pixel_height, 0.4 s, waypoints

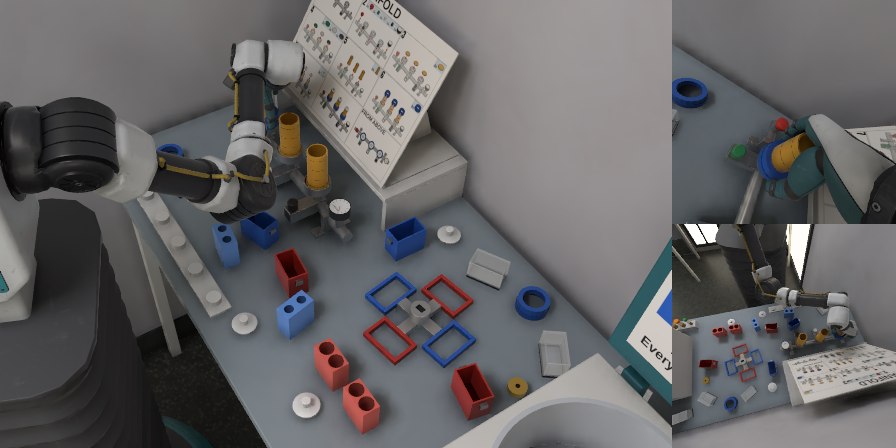R -151 1075 1291, 1 100 0, -42 1 91, 63, tips 15 8 125, 21 86 125, 4 86 126, -12 86 122, -28 88 109. Base. Camera 1186, 0 74 67, 100 0 0

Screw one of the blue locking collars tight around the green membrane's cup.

R263111111500438502501t500499500i500500500m500500500r500500500l500500500 B500500500
